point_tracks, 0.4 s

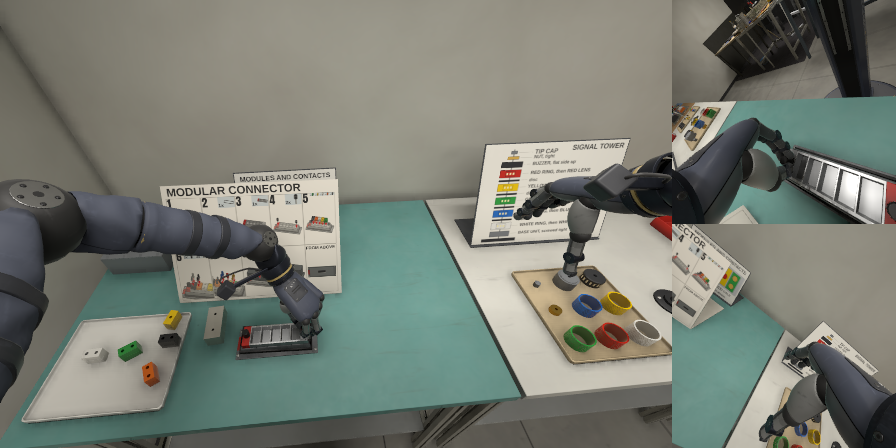R 326 22 444, 0 73 68, -10 -68 73, 96, tips 15 -12 123, 21 106 124, 4 106 125, -13 107 122, -28 104 102. L -75 231 633, 1 73 68, -79 -41 45, 4, tips 14 -38 123, 23 -55 123, 7 -60 125, -10 -43 56, -22 -42 51. Base. Head -6 43. Camera 655, 0 -73 -68
0: (590.9, 171.4, 0.362)
1: (569.8, 266.4, 0.401)
2: (522.1, 212.9, 0.486)
3: (0.015, -0.012, 0.123)
4: (0.021, 0.106, 0.124)
5: (0.004, 0.106, 0.125)
6: (-0.013, 0.107, 0.122)
7: (-0.028, 0.104, 0.102)
10: (295.7, 296.6, 0.551)
11: (297.3, 323.4, 0.638)
12: (305.2, 329.6, 0.628)
13: (0.014, -0.038, 0.123)
14: (0.023, -0.055, 0.123)
15: (0.007, -0.060, 0.125)
16: (-0.010, -0.043, 0.056)
17: (-0.022, -0.042, 0.051)
base: (0.000, 0.000, 0.000)
head: (-0.102, 0.748)

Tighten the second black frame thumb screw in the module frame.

0: (591.6, 171.9, 0.362)
1: (570.4, 266.9, 0.401)
2: (522.6, 213.3, 0.486)
10: (297.3, 295.5, 0.552)
11: (302.1, 321.2, 0.641)
12: (302.2, 329.7, 0.627)
13: (0.014, -0.058, 0.114)
14: (0.022, -0.049, 0.121)
15: (0.006, -0.047, 0.118)
17: (-0.021, -0.041, 0.051)
